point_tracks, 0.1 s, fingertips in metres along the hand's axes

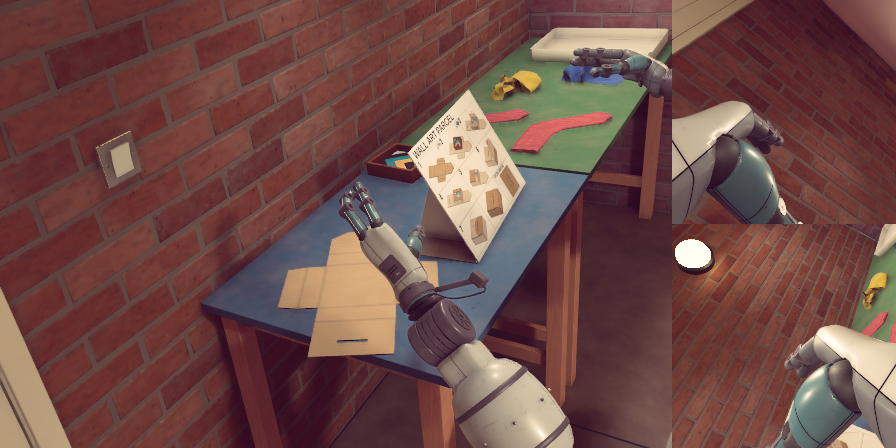R 580 -367 1569, -100 -3 3, 4 -48 88, 119, tips 21 -14 152, 30 130 154, 6 130 155. L 93 -20 1231, 3 -55 84, 81 50 30, 119, tips 21 14 152, 30 -130 154, 6 -130 154. Base. Camera 847, -13 -87 -47
0: (640.6, 64.0, 1.566)
1: (596.9, 71.5, 1.508)
2: (579.3, 55.1, 1.631)
3 thumb: (0.021, -0.014, 0.152)
4 index: (0.030, 0.130, 0.154)
5 middle: (0.006, 0.130, 0.155)
10: (389.0, 251.0, 1.131)
11: (416.4, 231.3, 1.252)
12: (355.4, 192.4, 1.210)
13 thumb: (0.021, 0.014, 0.152)
14 index: (0.030, -0.130, 0.154)
15 middle: (0.006, -0.130, 0.154)
base: (0.000, 0.000, 0.000)

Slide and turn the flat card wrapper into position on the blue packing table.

0: (640.6, 64.1, 1.566)
1: (596.9, 71.5, 1.508)
2: (579.4, 55.2, 1.631)
10: (374.9, 248.0, 1.138)
11: (408.9, 239.7, 1.258)
12: (348.5, 196.0, 1.235)
13 thumb: (0.021, 0.013, 0.152)
